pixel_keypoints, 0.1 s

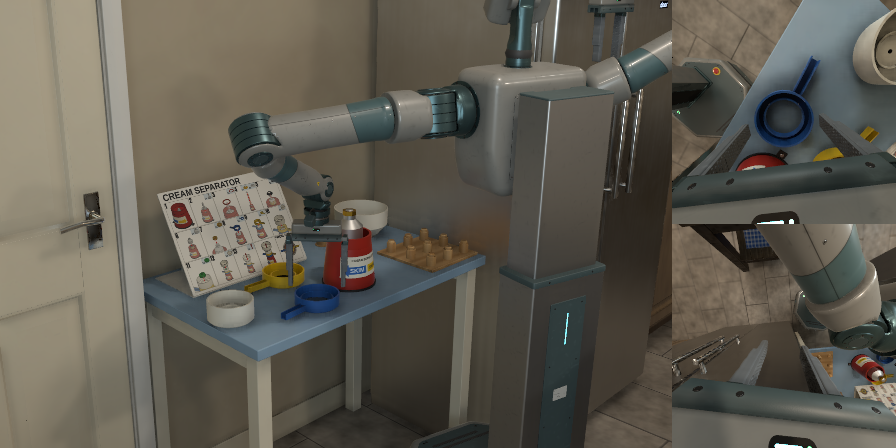R 743 -461 2226, 0 95 31, -86 16 -48, 60. L -51 151 2153, -1 95 31, -100 -2 4, 128. Base. Camera 883, 0 -95 -32

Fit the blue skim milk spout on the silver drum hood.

R772182500777248500757250500 L480532503451594503509596503 B500500500
